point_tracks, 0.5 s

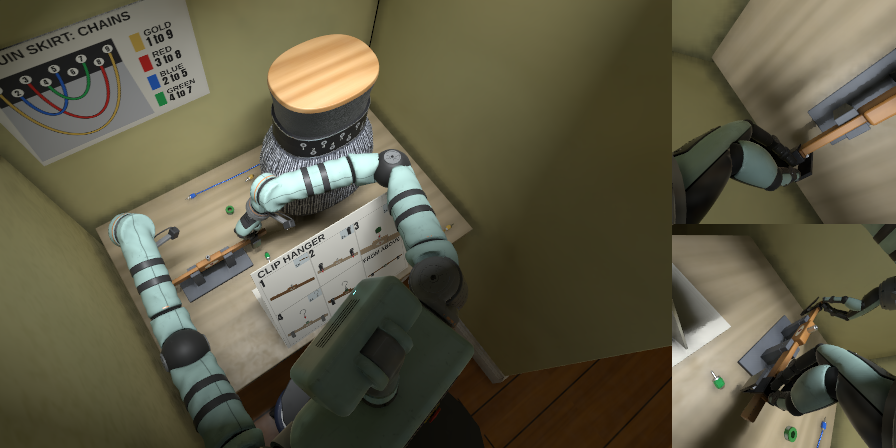R -223 22 1145, 3 20 98, -86 51 -8, 1, tips 12 32 104, 18 46 105, 3 46 105. L -438 154 1063, 35 85 39, 68 5 -73, 2, tips 13 -32 105, 18 -47 105, 4 -46 105. Base. Camera 1890, 9 -41 -91
0: (241.2, 222.3, 1.027)
1: (255.6, 229.3, 1.146)
2: (248.8, 233.3, 1.144)
3: (0.012, 0.032, 0.104)
4: (0.018, 0.046, 0.105)
5: (0.003, 0.046, 0.105)
10: (134.8, 244.4, 1.017)
11: (161.8, 285.1, 1.055)
12: (158.4, 283.7, 1.071)
13: (0.013, -0.032, 0.105)
14: (0.018, -0.047, 0.105)
15: (0.004, -0.046, 0.105)
base: (0.000, 0.000, 0.000)

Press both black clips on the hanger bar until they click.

0: (241.9, 224.3, 1.036)
1: (256.3, 230.8, 1.155)
2: (249.1, 235.0, 1.153)
4: (0.018, 0.048, 0.106)
10: (136.0, 246.1, 1.024)
11: (162.9, 286.5, 1.062)
12: (159.4, 285.0, 1.079)
14: (0.017, -0.048, 0.106)
